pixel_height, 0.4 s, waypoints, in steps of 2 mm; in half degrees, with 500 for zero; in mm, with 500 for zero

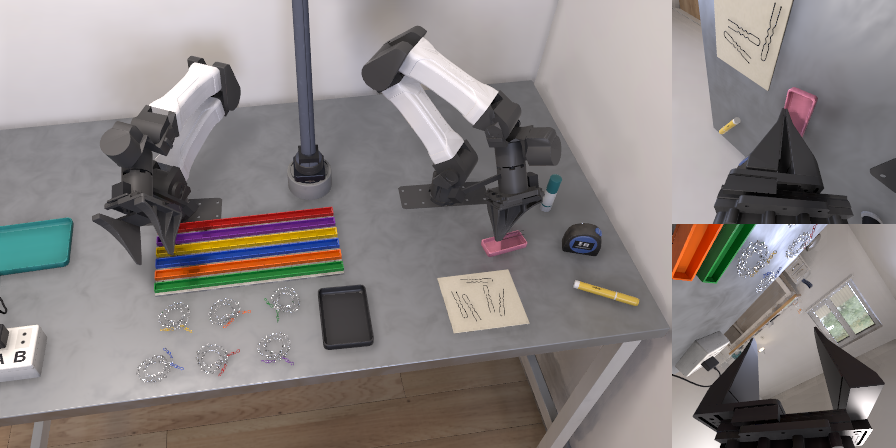R -339 932 713, 11 32 -94, 88 -48 -6, 75. L 332 1007 816, 19 85 -49, -24 52 82, 1. Camera 1852, 0 76 64, 100 0 0

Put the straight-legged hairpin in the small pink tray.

R154253460 L491239412502496505499
